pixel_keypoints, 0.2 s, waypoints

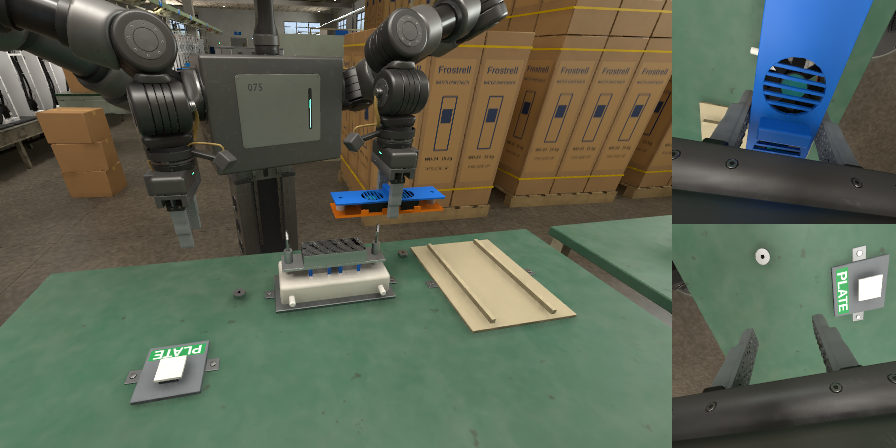R -260 13 556, -2 87 49, 20 48 -85, 56. L 103 -39 625, -2 87 48, -19 -48 86, 57. Base. Camera 472, 2 -88 -48

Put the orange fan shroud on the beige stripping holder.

R339413501 L623391537604465526620486542 B500500501
